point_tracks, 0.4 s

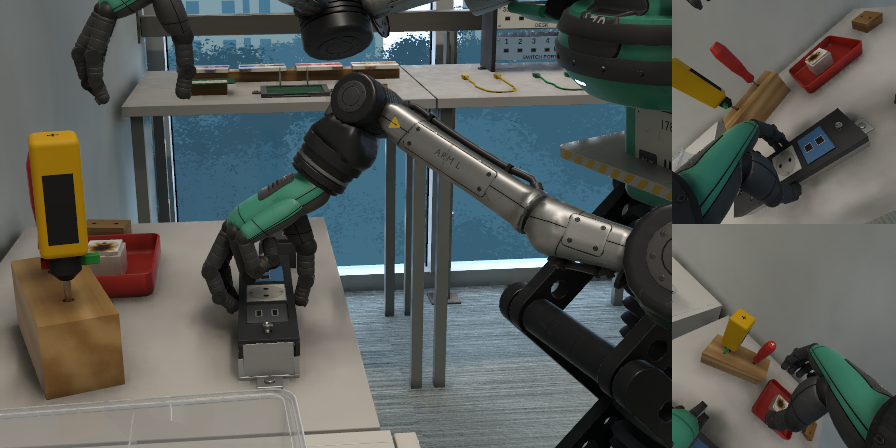R -196 -137 941, 1 95 30, -96 9 -26, 66, tips 15 6 125, 21 87 125, 4 87 125, -12 88 122, -28 90 109. L -72 73 955, 1 95 30, 100 -4 8, 55, tips 15 -12 125, 24 -81 126, 6 -81 125, -10 -43 56, -22 -42 51. Base. Camera 394, -1 -95 -30
0: (132.7, -36.5, 0.905)
1: (183.6, 84.8, 0.952)
2: (97.5, 89.0, 0.930)
3: (0.015, 0.006, 0.125)
4: (0.021, 0.087, 0.125)
5: (0.004, 0.087, 0.125)
6: (-0.012, 0.088, 0.122)
7: (-0.028, 0.090, 0.109)
10: (260.5, 180.7, 0.918)
11: (301.1, 292.3, 0.958)
12: (228.1, 295.6, 0.952)
13: (0.015, -0.012, 0.125)
14: (0.024, -0.081, 0.126)
15: (0.006, -0.081, 0.125)
16: (-0.010, -0.043, 0.056)
17: (-0.022, -0.042, 0.051)
base: (0.000, 0.000, 0.000)

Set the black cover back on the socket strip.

0: (71.5, -57.3, 0.811)
1: (131.9, 77.9, 0.860)
2: (34.5, 83.2, 0.835)
5: (0.004, 0.088, 0.125)
6: (-0.012, 0.089, 0.122)
10: (261.3, 180.8, 0.918)
11: (307.2, 292.2, 0.958)
12: (223.4, 295.9, 0.951)
13: (0.015, -0.007, 0.125)
14: (0.024, -0.086, 0.126)
15: (0.006, -0.086, 0.125)
16: (-0.010, -0.042, 0.059)
17: (-0.022, -0.041, 0.054)
